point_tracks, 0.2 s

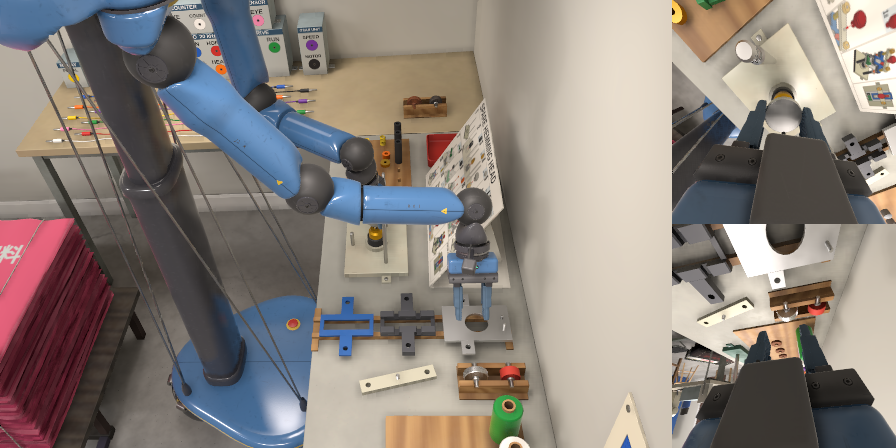R 278 181 1259, 6 96 28, 99 -3 -10, 44. L 95 -18 1534, 22 61 76, 67 48 -58, 49. Base. Camera 1175, -9 -71 -69
0: (471.2, 255.9, 1.226)
1: (455.3, 311.6, 1.262)
2: (486.9, 311.0, 1.256)
10: (364.5, 184.0, 1.443)
11: (383.0, 222.5, 1.514)
12: (363.6, 209.5, 1.554)
base: (0.000, 0.000, 0.000)

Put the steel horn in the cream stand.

0: (471.1, 255.8, 1.226)
1: (455.1, 311.5, 1.262)
2: (487.0, 310.9, 1.256)
10: (364.7, 186.1, 1.447)
11: (381.6, 223.3, 1.521)
12: (365.3, 212.4, 1.555)
